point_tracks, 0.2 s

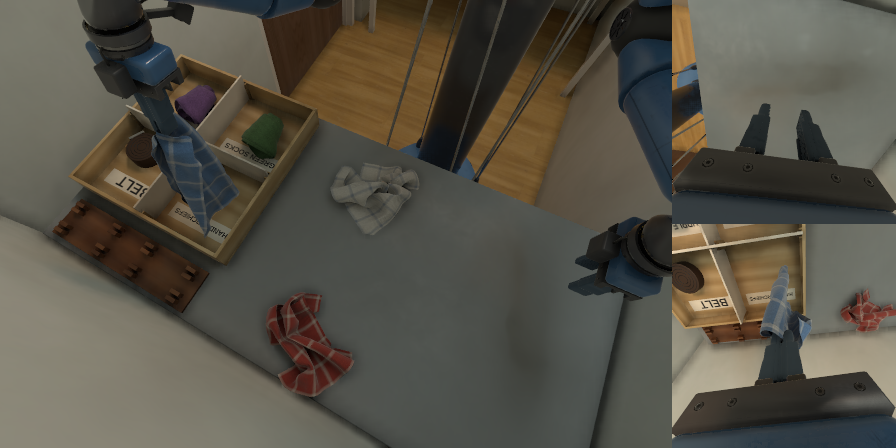R -263 -154 513, -6 53 84, 91 38 -17, 2. L 399 82 537, 4 37 93, -47 83 -31, 36. Base. Camera 731, -4 -37 -93
0: (126.9, 45.4, 0.412)
1: (157.4, 119.9, 0.515)
2: (169.3, 124.5, 0.511)
10: (645.0, 252.3, 0.426)
11: (580.0, 289.8, 0.528)
12: (588.2, 259.2, 0.546)
base: (0.000, 0.000, 0.000)

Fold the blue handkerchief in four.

0: (147.6, 51.7, 0.402)
1: (174.5, 127.2, 0.505)
2: (186.0, 131.6, 0.501)
10: (645.1, 252.5, 0.426)
11: (580.0, 289.9, 0.528)
12: (588.3, 259.3, 0.546)
